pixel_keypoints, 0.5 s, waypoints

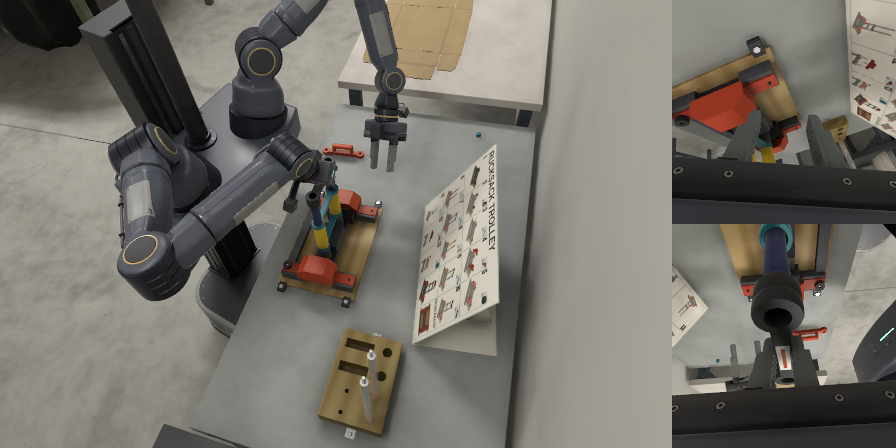R -36 -104 1101, 23 12 97, -95 -19 25, 14. L 126 -159 1275, -6 96 29, 72 24 -65, 46. Base. Camera 1095, -10 -59 -80

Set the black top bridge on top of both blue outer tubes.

R469416501494436499474430502 L549346500 B500500500
